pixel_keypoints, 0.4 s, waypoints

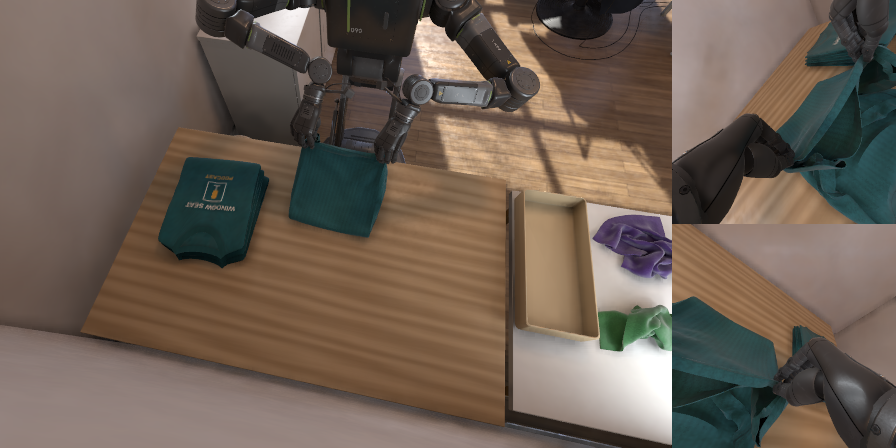R -81 -255 1097, -3 47 88, -41 80 -44, 0, tips 15 36 125, 21 50 125, 2 50 127, -13 47 122, -28 49 109. L 141 -212 1077, -4 46 89, 59 -70 39, 0, tips 15 -42 125, 22 -49 125, 3 -50 126, -13 -47 122, -28 -49 110. Base. Camera 1070, -1 -40 -92

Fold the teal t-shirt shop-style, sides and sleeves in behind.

R465339449469378455468385454t505540480i497478489m504486492r500500500l500500500 L551359447546398453543404453t505463480i496521489m502510495r500499500l500500500 B500500500
